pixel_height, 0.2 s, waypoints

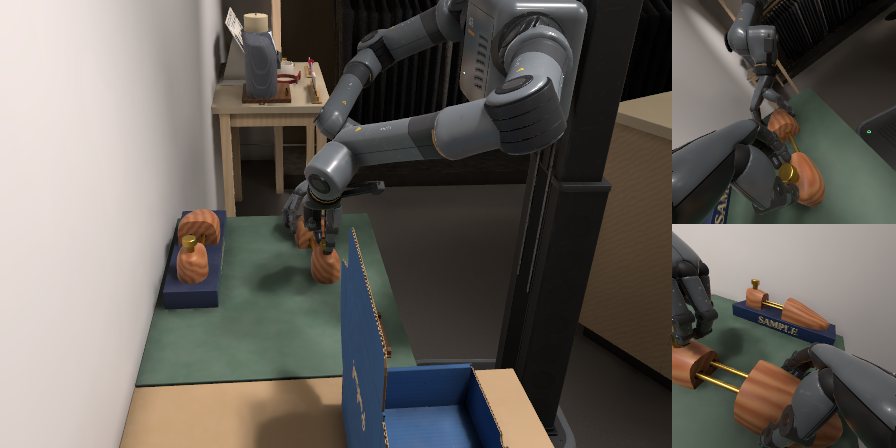R -36 674 1295, 8 91 -42, -99 0 -17, 76, tips 17 1 124, 28 93 125, 6 94 125, -17 93 121. L -5 619 1126, 1 100 -1, 22 -1 -98, 30, tips 17 -23 123, 26 -70 125, 6 -70 124, -13 -40 66. Base. Camera 703, 1 46 89, 100 -2 0

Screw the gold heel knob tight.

R313225028500500500485t503535497i503481500m499489499r495495500 L326240083500466501499t500500500i500500500m500501500r500500500 B500500500
